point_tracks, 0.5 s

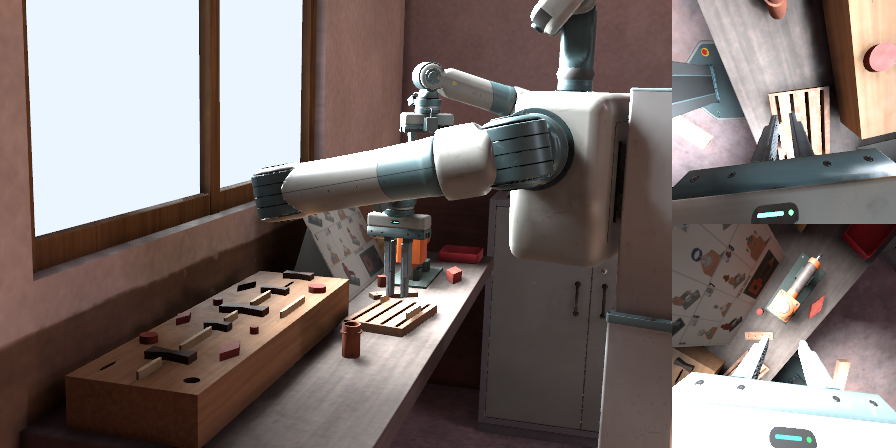R 228 -117 2140, -2 99 17, 98 -1 19, 56. L 132 142 1790, -1 99 16, -91 -8 42, 21. Base. Camera 528, 2 -99 -17
0: (425.6, 130.5, 2.120)
1: (409.5, 177.4, 2.133)
2: (437.8, 177.4, 2.147)
10: (397.8, 234.2, 1.771)
11: (387.5, 288.1, 1.799)
12: (405.2, 290.3, 1.782)
base: (0.000, 0.000, 0.000)

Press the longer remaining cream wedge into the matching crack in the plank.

0: (425.7, 130.5, 2.120)
1: (409.6, 177.4, 2.133)
2: (437.8, 177.4, 2.147)
10: (415.9, 240.8, 1.829)
11: (405.4, 292.6, 1.858)
12: (422.6, 295.0, 1.841)
